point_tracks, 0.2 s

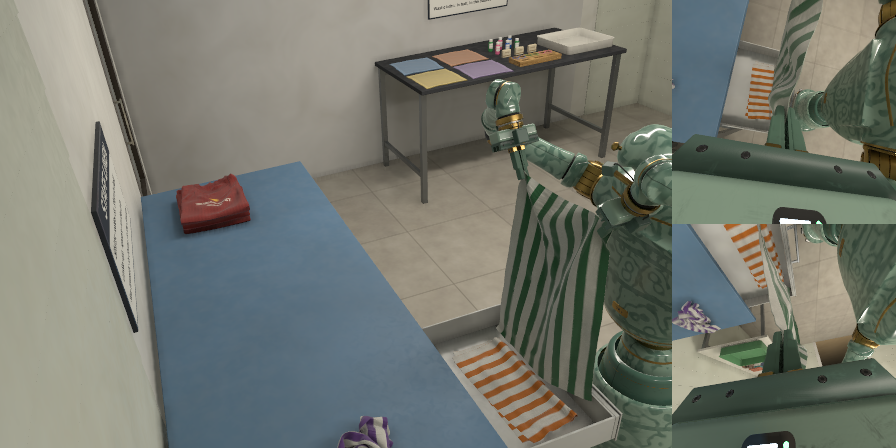R 481 -127 1514, 24 97 0, 95 -24 22, 2. L 582 15 1268, -9 46 88, 94 -24 23, 2. Base. Camera 1986, -9 -85 -51
0: (510.5, 128.3, 1.514)
1: (517.9, 174.5, 1.512)
2: (525.5, 172.6, 1.516)
10: (634.8, 202.4, 1.162)
11: (609.0, 228.7, 1.270)
12: (600.4, 231.2, 1.265)
base: (0.000, 0.000, 0.000)

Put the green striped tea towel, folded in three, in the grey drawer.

0: (510.5, 133.0, 1.520)
1: (516.5, 179.2, 1.522)
2: (524.7, 177.2, 1.528)
10: (631.9, 206.9, 1.172)
11: (607.4, 234.5, 1.278)
12: (599.6, 236.8, 1.274)
